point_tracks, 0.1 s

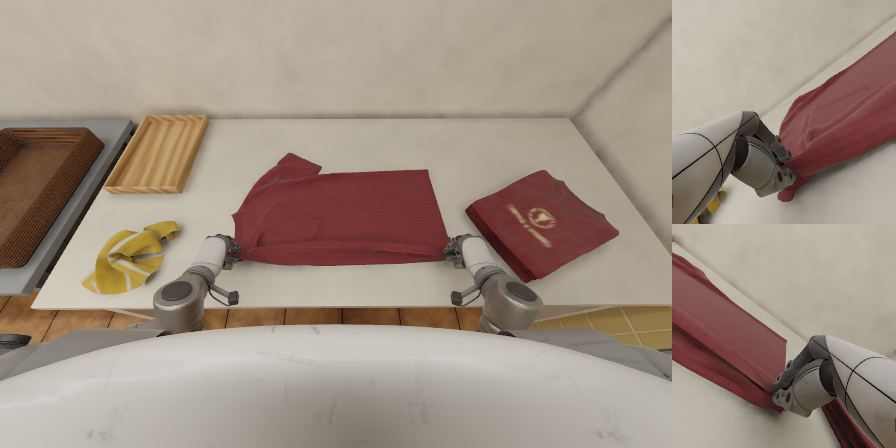R 323 81 681, 0 16 99, 0 -99 16, 0, tips 17 40 135, 25 53 135, 8 52 136, -11 51 132. L -285 82 681, 0 17 99, 0 99 -17, 0, tips 16 -37 134, 25 -53 135, 7 -53 137, -11 -51 132. Base. Head 0 60. Camera 675, 0 -49 -87
0: (472.8, 249.5, 0.562)
1: (449.2, 255.2, 0.679)
2: (448.7, 248.1, 0.682)
3: (0.017, 0.040, 0.135)
4: (0.025, 0.053, 0.135)
5: (0.008, 0.052, 0.136)
6: (-0.011, 0.051, 0.132)
10: (213.6, 249.5, 0.563)
11: (234.4, 255.4, 0.679)
12: (234.8, 248.3, 0.683)
13: (0.016, -0.037, 0.134)
14: (0.025, -0.053, 0.135)
15: (0.007, -0.053, 0.137)
16: (-0.011, -0.051, 0.132)
base: (0.000, 0.000, 0.000)
head: (0.001, 1.052)

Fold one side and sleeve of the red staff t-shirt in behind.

0: (471.8, 254.2, 0.567)
1: (448.6, 259.5, 0.683)
2: (448.1, 252.4, 0.687)
3: (0.022, 0.078, 0.116)
4: (0.019, 0.033, 0.125)
5: (0.005, 0.040, 0.129)
6: (-0.011, 0.052, 0.132)
10: (214.5, 254.8, 0.567)
11: (235.1, 259.8, 0.684)
12: (235.5, 252.8, 0.687)
13: (0.018, -0.059, 0.126)
14: (0.022, -0.042, 0.131)
15: (0.006, -0.045, 0.132)
16: (-0.011, -0.052, 0.131)
head: (0.000, 1.052)
